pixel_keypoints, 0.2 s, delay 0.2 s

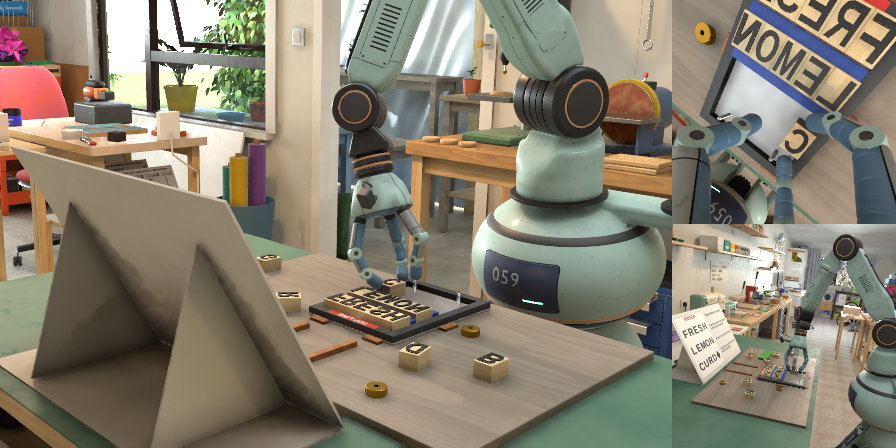R 91 74 1249, 22 97 -3, -68 18 72, 50, tips 0 -33 147, 29 16 147, -29 17 147. Base. Camera 412, 2 -97 -23

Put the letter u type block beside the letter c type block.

R527426487555542483524549493t500499500i501500500m500500500
